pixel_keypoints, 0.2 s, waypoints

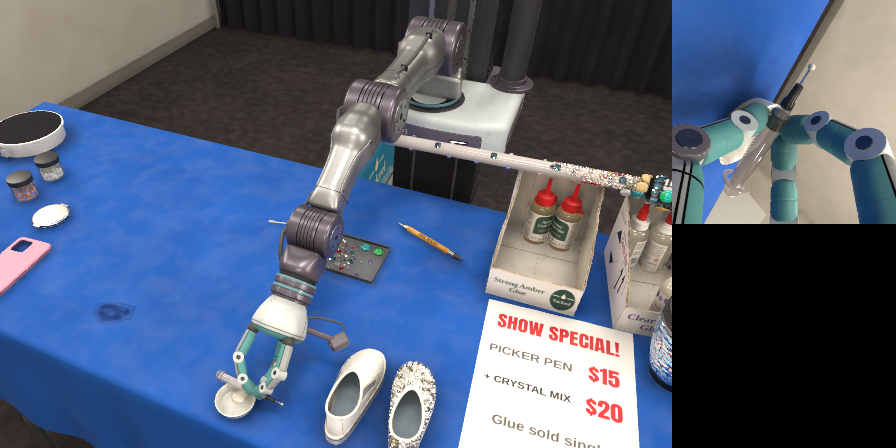R -107 221 730, -34 92 -17, -31 -28 -91, 4, tips 0 -16 124, 5 3 118, -5 3 118. Camera 670, -1 -77 -64

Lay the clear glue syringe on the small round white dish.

R451618500424745504414745497t500525486i484491486m516491487
